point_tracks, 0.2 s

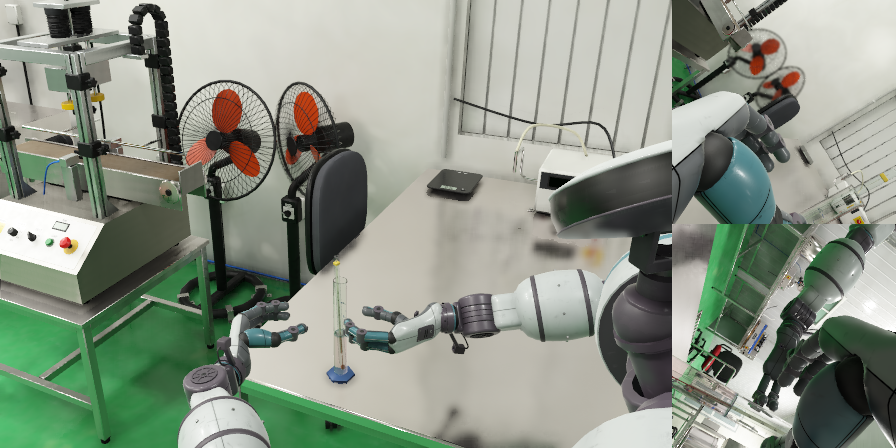R 54 209 1427, -86 -22 47, -52 37 -77, 59, tips 22 18 153, 30 97 155, 6 98 154. L -97 201 1387, 87 -22 45, 50 36 -79, 60, tips 21 -18 153, 30 -98 155, 5 -98 154. Camera 957, -1 -91 -42
0: (410.9, 336.5, 1.370)
1: (368.8, 311.3, 1.457)
2: (351.0, 329.1, 1.396)
3: (0.022, 0.018, 0.153)
4: (0.030, 0.097, 0.155)
5: (0.006, 0.098, 0.154)
10: (235.0, 335.8, 1.333)
11: (297.2, 328.1, 1.356)
12: (280.1, 310.0, 1.419)
13: (0.021, -0.018, 0.153)
14: (0.030, -0.098, 0.155)
15: (0.005, -0.098, 0.154)

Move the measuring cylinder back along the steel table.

0: (400.2, 333.3, 1.381)
1: (358.3, 309.3, 1.465)
2: (342.0, 325.1, 1.410)
3: (0.022, 0.023, 0.153)
4: (0.030, 0.092, 0.155)
5: (0.006, 0.093, 0.154)
10: (235.0, 335.9, 1.334)
11: (297.2, 328.1, 1.356)
12: (280.2, 310.1, 1.419)
13: (0.022, -0.018, 0.153)
